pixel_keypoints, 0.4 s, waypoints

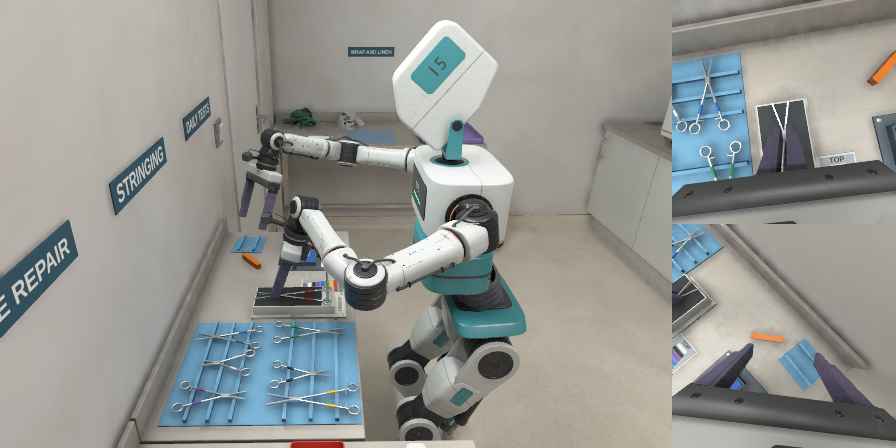R -263 -15 1549, -27 94 20, -63 -33 70, 112. L -160 181 1316, -33 85 41, 0 -43 90, 8. Base. Camera 778, 0 -90 -43

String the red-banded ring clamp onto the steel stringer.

R426437500 L453544500440592506439606494 B500500500
